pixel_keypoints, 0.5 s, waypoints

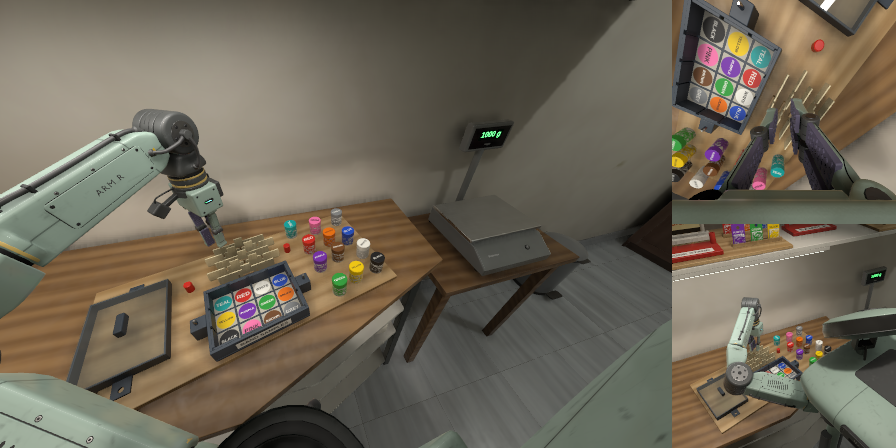R -286 33 539, 0 77 64, -84 -34 42, 16. Base. Camera 1355, 0 -77 -64

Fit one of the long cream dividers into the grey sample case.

R378484620395543599393530611
